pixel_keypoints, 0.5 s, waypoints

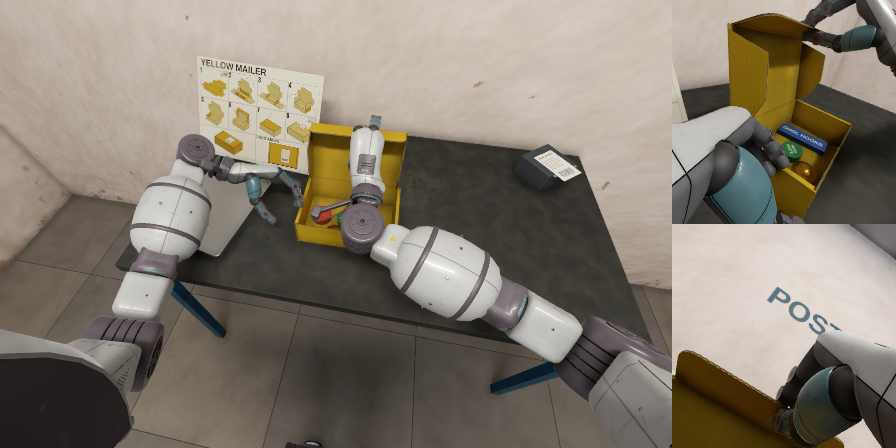R 73 -205 720, 16 -52 84, 7 -84 -54, 0, tips 22 49 153, 29 66 156, 6 67 154. L -138 -39 822, 48 84 26, -77 54 -33, 62, tips 22 -17 153, 29 -99 155, 5 -99 155. Base. Head 11 54. Camera 1518, 0 -58 -81

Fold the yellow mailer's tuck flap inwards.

R526404515529389516530376518t500499500i501502500m500503500 L426420510435493506462468512t500500500i497501499m500495500
